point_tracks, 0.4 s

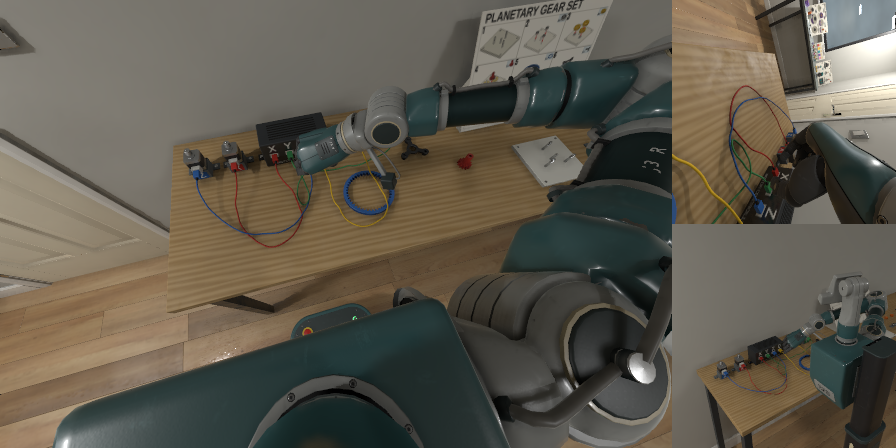R -59 -138 533, -29 -11 95, -88 42 -22, 15, tips 15 26 124, 15 68 125, 6 43 74, -10 40 66, -21 39 60. Base. Camera 562, 0 -42 -91
0: (322.1, 156.3, 0.419)
1: (316.7, 162.2, 0.536)
2: (303.5, 167.5, 0.529)
3: (0.015, 0.026, 0.124)
4: (0.015, 0.068, 0.125)
5: (0.006, 0.043, 0.074)
6: (-0.010, 0.040, 0.066)
7: (-0.021, 0.039, 0.060)
base: (0.000, 0.000, 0.000)

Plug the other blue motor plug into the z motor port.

0: (381.0, 154.8, 0.412)
1: (360.7, 162.0, 0.529)
2: (348.5, 168.1, 0.521)
4: (0.015, 0.067, 0.125)
